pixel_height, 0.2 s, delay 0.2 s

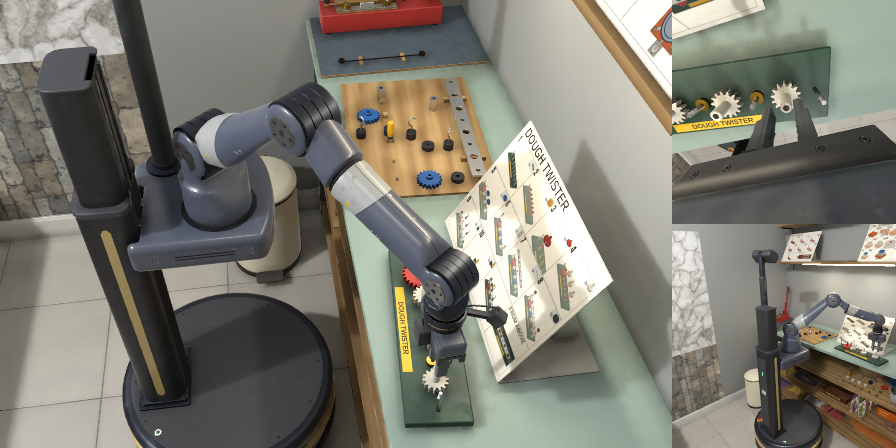R 154 1070 723, 0 100 0, 17 0 -98, 26. Base. Camera 1162, -1 71 70, 100 2 0

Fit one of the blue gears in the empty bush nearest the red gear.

R430315125500502500503 B500500500
